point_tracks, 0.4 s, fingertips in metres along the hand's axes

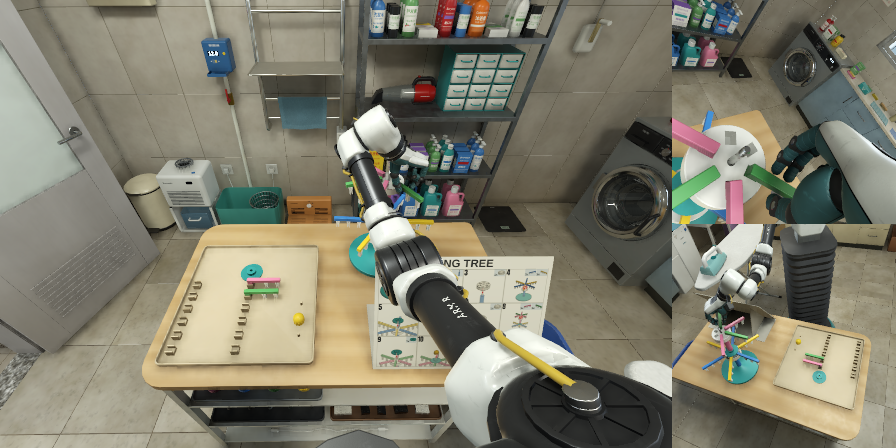R 183 -102 792, 8 76 65, 85 -39 35, 19, tips 15 29 124, 24 63 126, 5 64 126, -11 43 58, -22 41 51. Base. Head -30 42. Camera 790, 0 -74 -67
0: (406.9, 143.0, 0.714)
1: (397.7, 187.3, 0.785)
2: (409.0, 182.3, 0.798)
3 thumb: (0.015, 0.029, 0.124)
4 index: (0.024, 0.063, 0.126)
5 middle: (0.005, 0.064, 0.126)
6 ring: (-0.011, 0.043, 0.058)
7 little: (-0.022, 0.041, 0.051)
base: (0.000, 0.000, 0.000)
head: (-0.524, 0.731)

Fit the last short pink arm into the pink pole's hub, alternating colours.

0: (407.8, 139.2, 0.707)
1: (398.1, 184.4, 0.777)
2: (410.0, 179.2, 0.792)
4 index: (0.024, 0.065, 0.126)
5 middle: (0.006, 0.065, 0.125)
6 ring: (-0.010, 0.041, 0.063)
7 little: (-0.021, 0.039, 0.058)
